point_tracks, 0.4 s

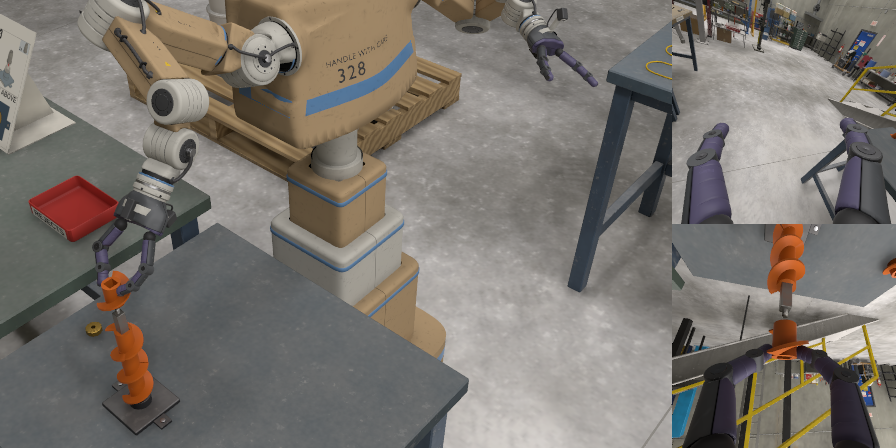R -349 92 1256, -38 93 -4, 85 33 -40, 23, tips 0 -19 145, 0 20 146. L 511 -316 1743, 37 78 -50, -82 2 -58, 126, tips 0 75 146, 0 -74 147. Base. Camera 1162, -1 -77 -63
0: (141.9, 211.1, 1.261)
1: (102.3, 277.0, 1.265)
2: (122.4, 286.8, 1.248)
3: (0.000, -0.019, 0.145)
4: (0.000, 0.020, 0.146)
10: (542.3, 40.7, 1.803)
11: (547.6, 74.6, 1.700)
12: (591.0, 80.4, 1.785)
13: (0.000, 0.075, 0.146)
14: (0.000, -0.074, 0.147)
base: (0.000, 0.000, 0.000)

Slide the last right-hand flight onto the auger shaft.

0: (144.0, 214.5, 1.266)
1: (107.1, 281.3, 1.267)
2: (119.9, 287.8, 1.256)
3: (0.000, 0.003, 0.134)
4: (0.000, -0.013, 0.129)
10: (542.2, 40.7, 1.803)
11: (547.6, 74.6, 1.700)
12: (591.0, 80.5, 1.785)
